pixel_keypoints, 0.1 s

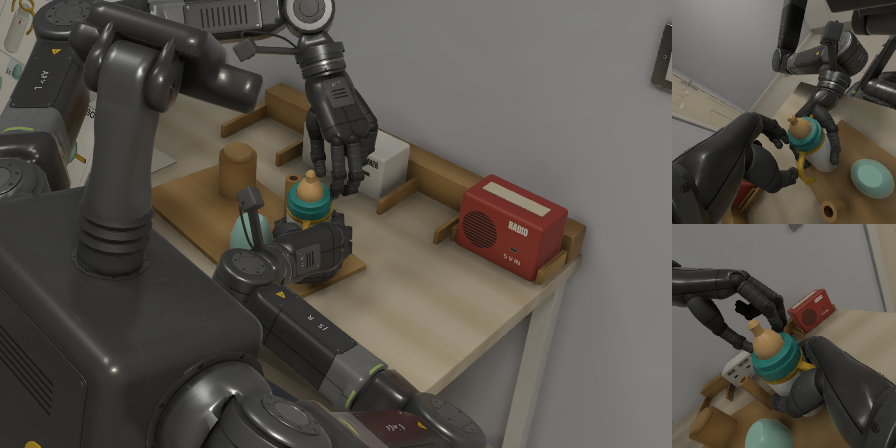R -39 -5 1532, -14 -30 94, 99 -6 12, 38, tips 12 18 124, 21 71 125, 4 72 125, -12 79 122, -27 81 109. L -8 -61 1499, -5 82 58, -49 -52 70, 38, tips 15 -20 124, 23 -73 125, 6 -73 125, -10 -40 66, -21 -39 59. Base. Camera 957, 7 -82 -57

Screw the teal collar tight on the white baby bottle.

R482537500456495501486493500t501511499i500496499m500495498r500498499l500499500 L498315500486417500500448500t500499500i501500500m500500500r501500500l500500500 B500500500
